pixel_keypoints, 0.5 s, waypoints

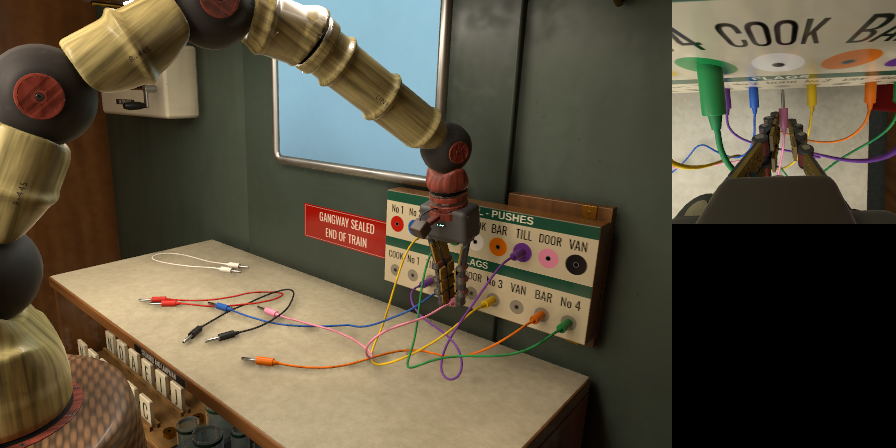R 215 129 952, 13 91 39, 72 18 -67, 14. Base. Camera 486, 1 -97 -25

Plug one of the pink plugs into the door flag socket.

R618511518617597512627601522 B500500500
